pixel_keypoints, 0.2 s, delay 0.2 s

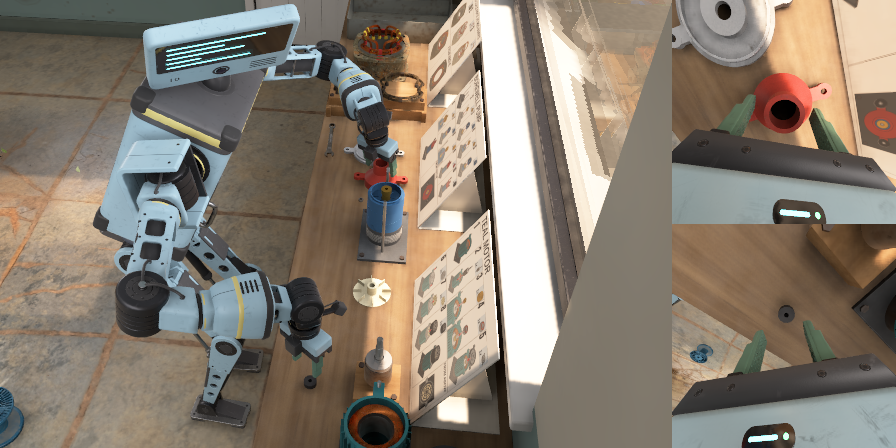R -64 303 1547, 0 73 69, 71 48 -51, 53. L 132 -168 2078, 15 57 81, 78 42 -45, 76. Base. Camera 1360, 0 -73 -68

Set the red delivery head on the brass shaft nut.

R468654500 L539373500552419504536407496 B500500500
